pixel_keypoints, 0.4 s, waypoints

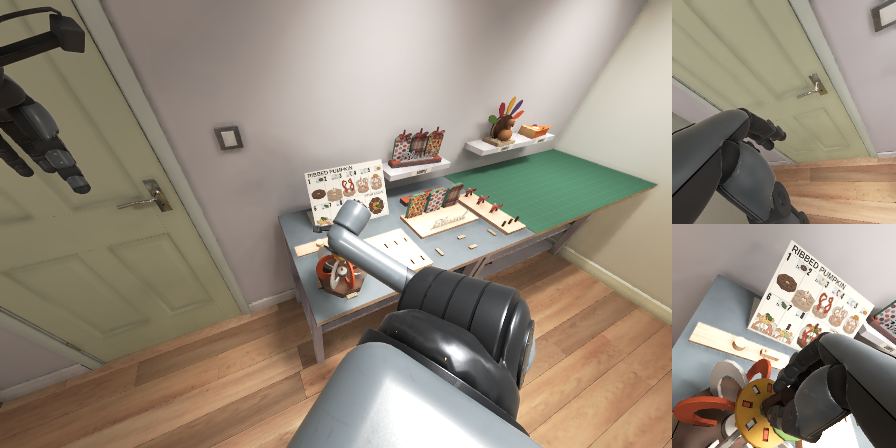R 22 62 748, 0 76 65, -2 -65 76, 15, tips 17 31 123, 25 62 125, 6 62 124, -14 42 57. L -390 -75 323, 0 76 65, 81 38 -44, 96, tips 17 13 122, 29 -106 123, 6 -107 125, -18 -107 121. Camera 725, 0 -76 -65

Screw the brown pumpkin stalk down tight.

R506485503504529513507524493t502514496i499492497m500494497r500500500 L150274503245439504222407502
